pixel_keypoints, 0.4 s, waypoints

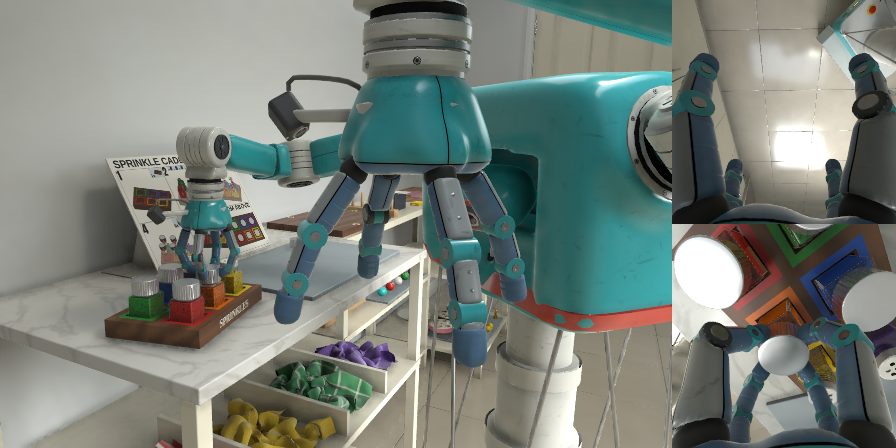R -222 81 895, -1 98 18, 9 -18 98, 34, tips 0 -24 121, 24 0 121, 0 23 121, -24 0 122. L 43 43 311, -1 98 18, -27 -18 95, 126, tips 0 73 123, 73 0 123, 0 -73 123, -73 0 123. Base. Camera 335, 1 -98 -18

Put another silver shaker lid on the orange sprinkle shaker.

R370465500371574497373560503t500496501i504500501m500504501r496500501 L577299500 B500500500
